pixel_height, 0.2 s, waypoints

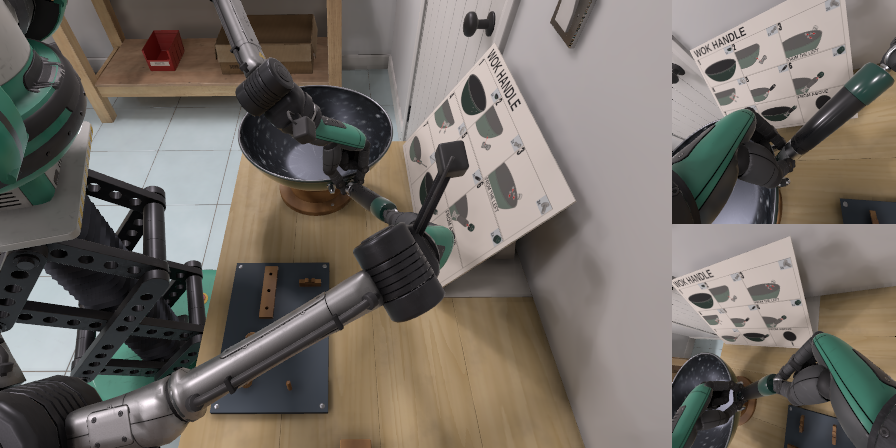R 77 415 341, -34 48 81, 85 52 4, 0, tips 14 40 125, 17 50 125, 7 44 74, -10 40 66, -21 39 59. L 19 493 476, 10 98 -19, -92 1 -40, 0, tips 16 -37 123, 16 -55 125, 7 -45 63, -10 -44 55, -23 -42 51. Base. Camera 646, -1 78 62, 100 1 0

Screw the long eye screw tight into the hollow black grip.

R394217231484523538500t503515493i504482492m500500497r500500497l500500498 L349185154499500501500t502468484i507534480m500500500r500500500l501499499 B500500500
